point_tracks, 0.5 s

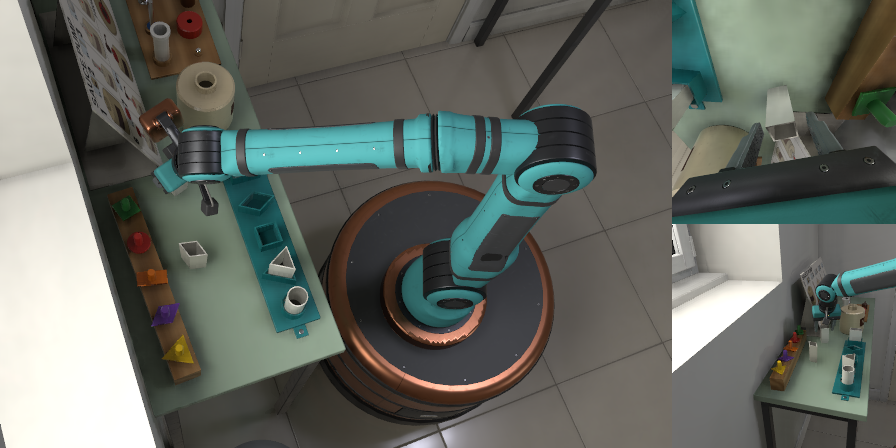R -305 -99 1446, -42 5 91, -73 58 -37, 60. Camera 1401, 16 -37 -91
0: (188.4, 162.2, 1.337)
1: (189.8, 158.5, 1.461)
2: (155.6, 182.3, 1.432)

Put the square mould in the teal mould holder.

0: (187.7, 164.5, 1.348)
1: (181.7, 165.1, 1.465)
2: (162.6, 178.5, 1.449)
